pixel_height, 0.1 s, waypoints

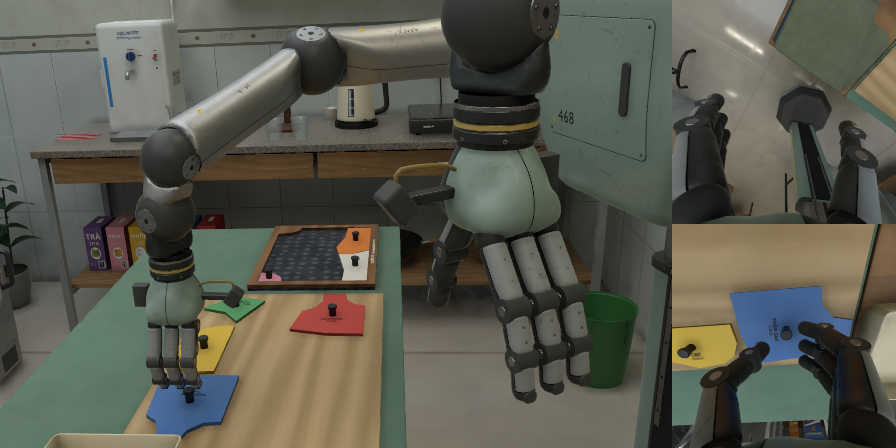R -238 506 863, -1 100 0, -7 0 -100, 33, tips 0 -26 145, 23 25 147, 0 25 147, -23 24 147. L 108 255 481, 0 100 0, -39 0 92, 126, tips 0 76 145, 23 -74 147, 0 -74 147, -23 -74 147. Base. Camera 570, -1 33 95, 100 4 0

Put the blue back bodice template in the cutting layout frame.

R186377049500500500499t500500500i500500500m500500500r500500500 L488325315 B500500500
